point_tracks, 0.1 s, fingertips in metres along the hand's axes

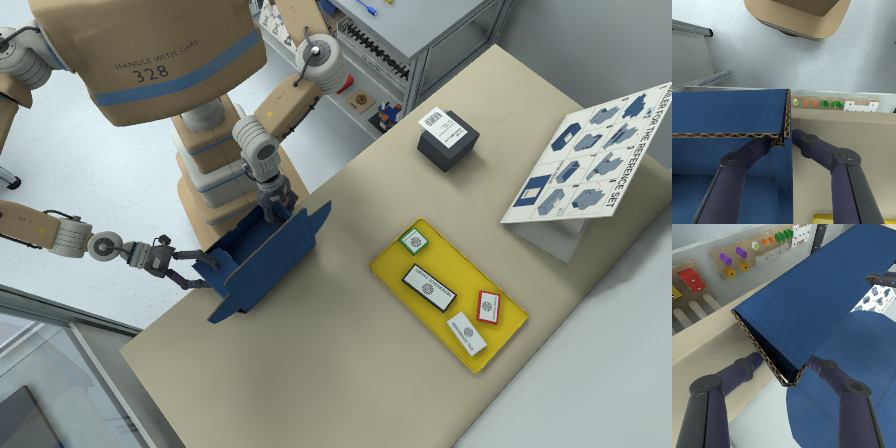R -303 122 1028, 88 31 35, 46 -72 -52, 47, tips 0 -33 146, 0 31 147. L -137 -19 1123, 11 54 84, 70 -64 32, 4, tips 0 15 145, 0 -6 144. Base. Camera 1860, -1 -37 -93
0: (158.3, 259.7, 0.987)
1: (205.2, 282.8, 1.046)
2: (213.8, 264.4, 1.011)
3 thumb: (0.000, -0.033, 0.146)
4 index: (0.000, 0.031, 0.147)
10: (272.3, 188.5, 1.022)
11: (286.3, 213.1, 1.127)
12: (279.6, 218.9, 1.119)
13 thumb: (0.000, 0.015, 0.145)
14 index: (0.000, -0.006, 0.144)
base: (0.000, 0.000, 0.000)

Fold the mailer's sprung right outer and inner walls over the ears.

0: (160.7, 260.8, 0.978)
1: (209.1, 278.5, 1.038)
2: (214.1, 269.1, 1.023)
3 thumb: (0.000, -0.015, 0.141)
4 index: (0.000, 0.006, 0.138)
10: (272.3, 188.4, 1.022)
11: (285.7, 213.5, 1.126)
12: (280.2, 218.4, 1.119)
13 thumb: (0.000, 0.002, 0.139)
14 index: (0.000, 0.013, 0.134)
